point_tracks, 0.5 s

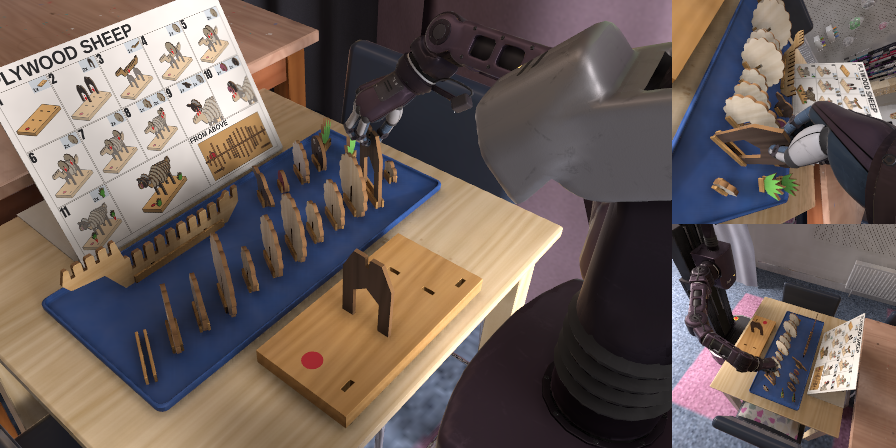R 56 -136 1078, -12 51 85, -93 23 -27, 6, tips 18 34 104, 18 49 104, 4 57 105, -8 34 55, -18 33 50. Base. Camera 712, 0 -76 -65
0: (384.9, 84.6, 0.976)
1: (378.5, 134.7, 1.082)
2: (363.2, 137.9, 1.075)
3: (0.018, 0.034, 0.104)
4: (0.018, 0.049, 0.104)
5: (0.004, 0.057, 0.105)
6: (-0.008, 0.034, 0.055)
7: (-0.018, 0.033, 0.050)
base: (0.000, 0.000, 0.000)

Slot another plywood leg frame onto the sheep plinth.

0: (385.4, 77.1, 0.969)
1: (377.0, 128.7, 1.074)
2: (365.2, 131.1, 1.068)
3: (0.020, 0.042, 0.101)
4: (0.017, 0.044, 0.102)
5: (0.004, 0.056, 0.105)
6: (-0.008, 0.034, 0.056)
